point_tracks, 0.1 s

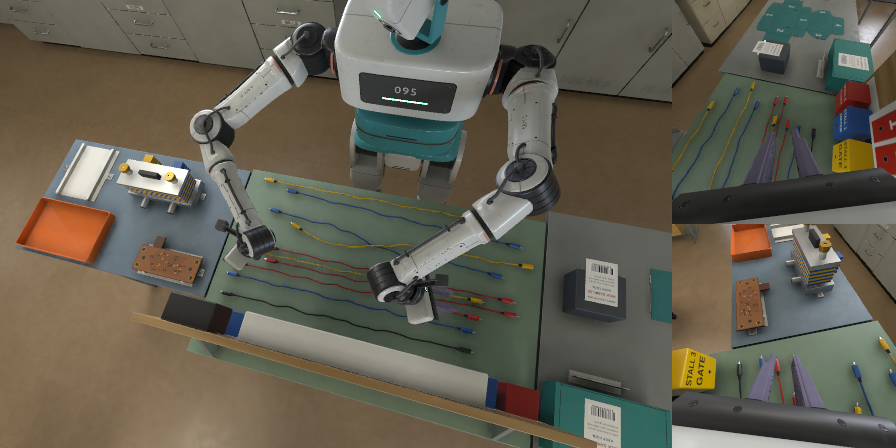R -287 70 1062, -44 12 89, 55 -75 37, 28. L 269 184 876, 67 29 68, 9 88 -46, 28. Base. Camera 1096, -11 -35 -93
0: (244.6, 244.6, 0.955)
1: (230.2, 253.8, 1.054)
2: (240.9, 240.9, 1.071)
10: (421.9, 292.2, 0.795)
11: (450.1, 310.1, 0.865)
12: (445.4, 290.5, 0.888)
base: (0.000, 0.000, 0.000)

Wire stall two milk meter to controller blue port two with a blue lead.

0: (248.6, 252.6, 0.973)
1: (231.9, 262.6, 1.066)
2: (240.3, 248.4, 1.084)
10: (425.0, 301.2, 0.832)
11: (453.0, 320.5, 0.897)
12: (451.3, 300.9, 0.917)
